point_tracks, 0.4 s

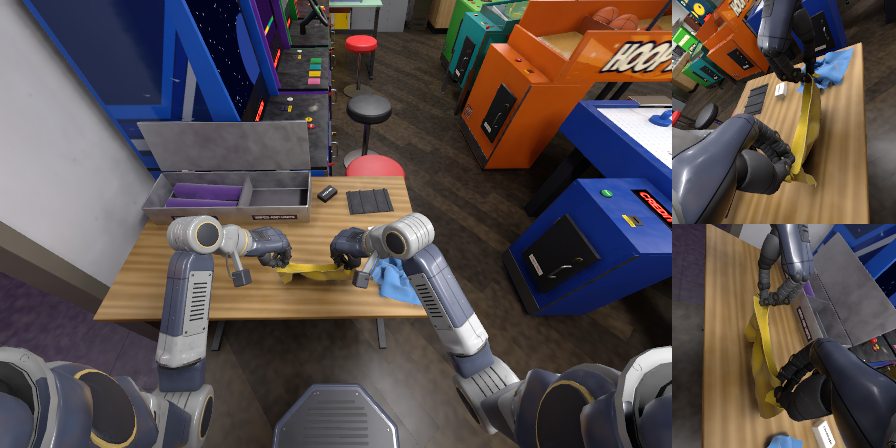R 24 103 642, 0 61 79, -80 -47 37, 0, tips 15 44 122, 21 57 125, 4 57 125, -13 52 121, -28 54 109. L -143 101 643, 0 61 79, -79 48 -37, 0, tips 15 -50 120, 22 -55 125, 4 -53 124, -12 -51 122, -28 -53 109. Base. Head 0 52. Camera 749, 0 -61 -79
0: (346.3, 236.9, 0.547)
1: (347.9, 266.4, 0.638)
2: (341.3, 262.2, 0.646)
3: (0.015, 0.044, 0.122)
4: (0.021, 0.057, 0.125)
5: (0.004, 0.057, 0.125)
6: (-0.013, 0.052, 0.121)
7: (-0.028, 0.054, 0.109)
10: (267.8, 235.7, 0.548)
11: (274.2, 265.5, 0.639)
12: (281.2, 261.2, 0.646)
13: (0.015, -0.050, 0.120)
14: (0.022, -0.055, 0.125)
15: (0.004, -0.053, 0.124)
16: (-0.012, -0.051, 0.122)
17: (-0.028, -0.053, 0.109)
base: (0.000, 0.000, 0.000)
head: (0.001, 0.908)

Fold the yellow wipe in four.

0: (347.1, 226.7, 0.519)
1: (348.6, 259.1, 0.610)
2: (341.8, 254.8, 0.618)
3: (0.017, 0.061, 0.114)
4: (0.020, 0.044, 0.120)
5: (0.005, 0.051, 0.122)
10: (264.4, 225.5, 0.520)
11: (271.6, 258.2, 0.611)
12: (279.0, 253.8, 0.618)
13: (0.018, -0.062, 0.114)
14: (0.021, -0.043, 0.120)
15: (0.004, -0.050, 0.122)
